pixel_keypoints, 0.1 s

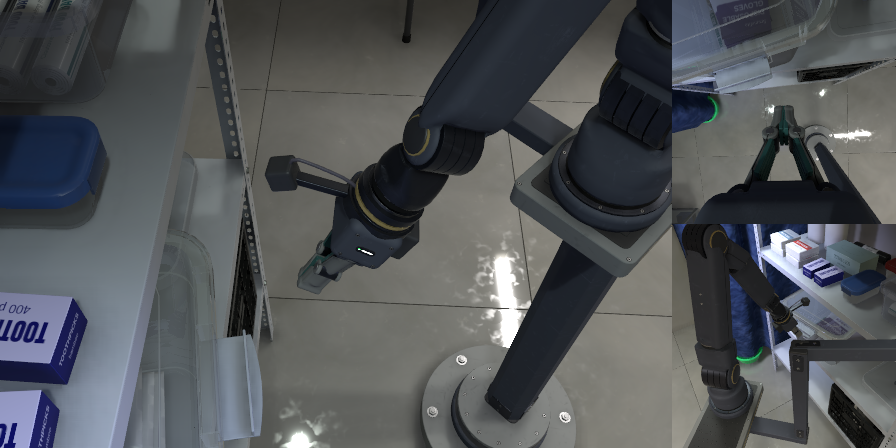R -23 55 689, -47 53 70, 8 -77 63, 0. Camera 905, 1 -59 -81

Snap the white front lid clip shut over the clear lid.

R540512503475615498477586501
